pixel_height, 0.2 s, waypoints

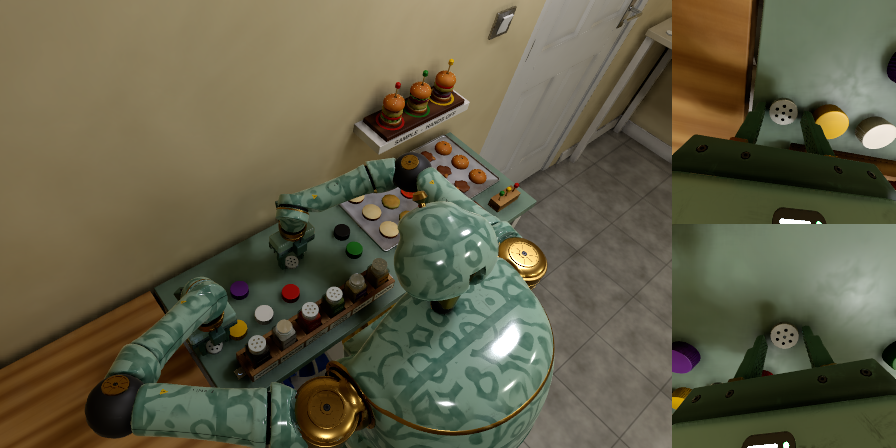R -16 1124 765, 0 100 0, 79 0 62, 50. L -184 1125 516, 0 100 0, 79 0 62, 50. Base. Camera 1144, 7 78 62, 100 -9 0

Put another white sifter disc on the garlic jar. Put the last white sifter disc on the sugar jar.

R290259014500500500483 L213343014500500500482 B500500500
